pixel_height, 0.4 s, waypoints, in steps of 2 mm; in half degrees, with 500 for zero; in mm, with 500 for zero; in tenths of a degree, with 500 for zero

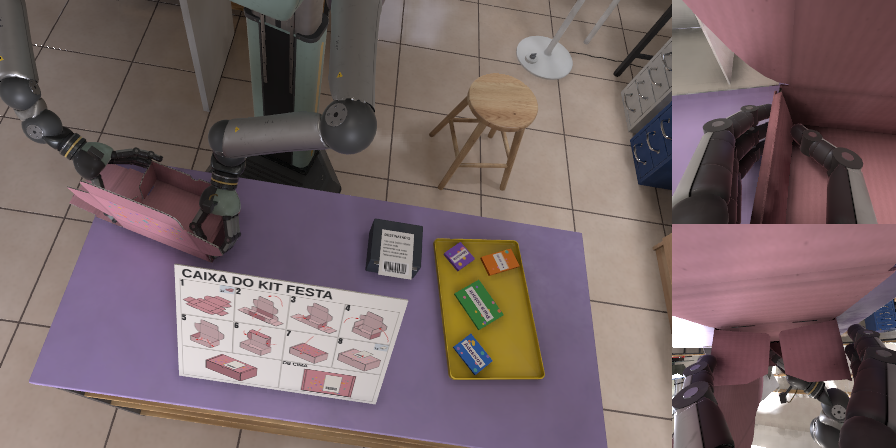R -373 1033 583, 78 54 -33, 39 0 92, 126, tips 0 -86 138, 23 77 144, 0 78 144, -23 88 137. L -184 1045 446, -18 65 -74, -96 6 29, 17, tips 0 17 143, 23 -18 146, 0 -18 146, -23 -17 147. Base. Camera 1899, 9 89 44, 99 -10 0

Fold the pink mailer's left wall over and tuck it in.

R135188433500500500500t500484487i500524485m500523485r500514492 L210244432500500500504t500504501i500499500m500499500r500500499 B500500500
